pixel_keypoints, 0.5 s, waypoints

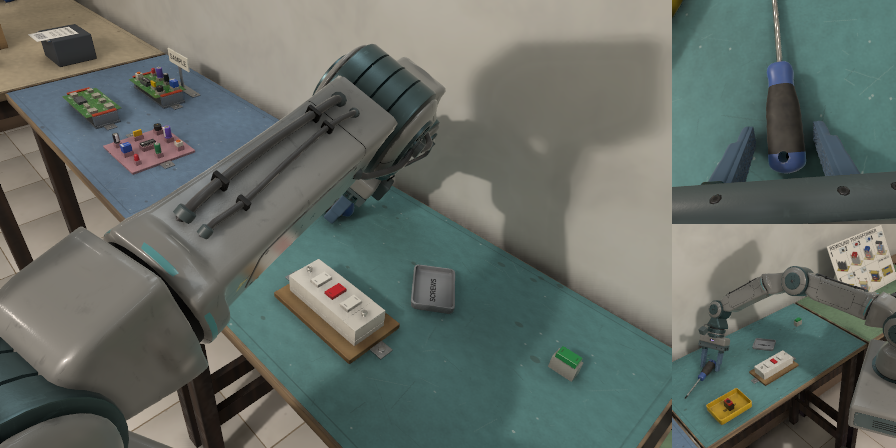R 5 -33 983, -50 54 67, 37 -57 74, 55. Base. Camera 589, 2 -79 -61

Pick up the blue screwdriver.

R537412500497482513506463488 B500500500
